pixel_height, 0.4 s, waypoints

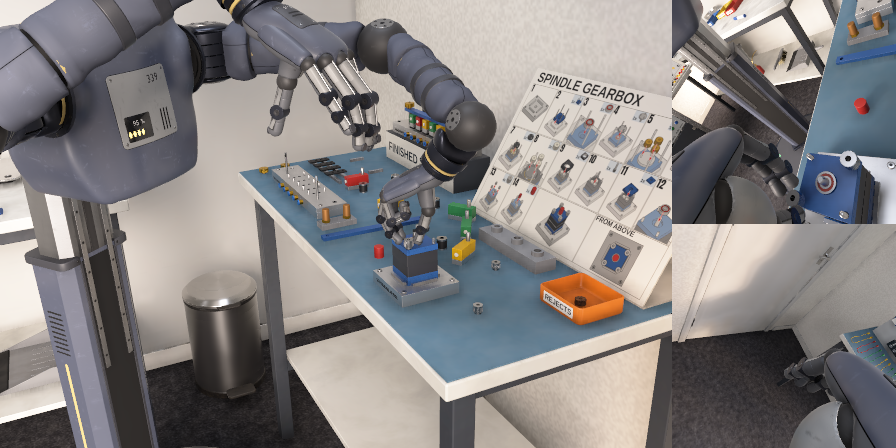R -26 192 729, 0 100 0, 87 0 -49, 96, tips 15 -12 123, 21 106 124, 4 106 125, -13 107 122, -28 104 102. L 94 462 1056, 0 100 0, 90 0 -44, 15, tips 16 -31 125, 23 -62 126, 7 -61 125, -10 -43 56, -22 -42 51. Base. Camera 575, -2 38 92, 100 5 0

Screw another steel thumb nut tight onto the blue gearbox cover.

R321129383500500500500 L408234113500400499501t499500500i501499500m500499500r500503507l501502507 B500500500
